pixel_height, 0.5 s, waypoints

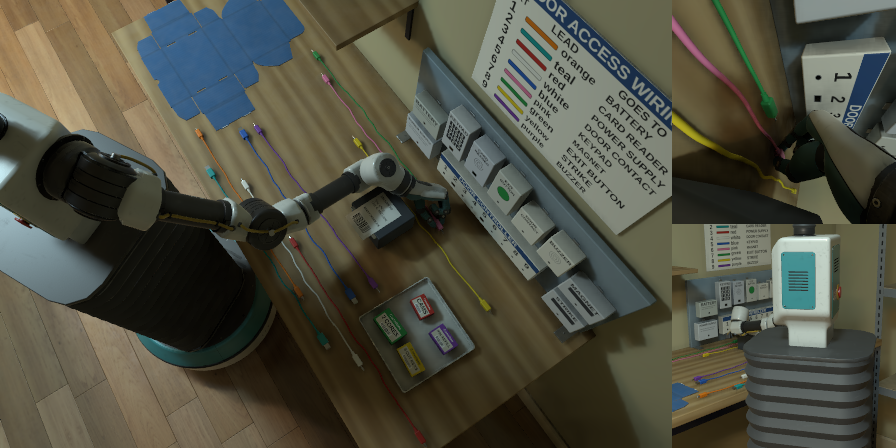R 201 1203 466, 28 71 -65, 92 0 40, 0, tips 15 36 124, 16 59 126, 6 44 71, -9 40 63, -21 39 57. Base. Camera 1216, -4 93 36, 100 5 0

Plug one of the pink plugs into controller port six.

R436221012500500501499t502516494i504481493m500500495r499500495l500500496 B500499500
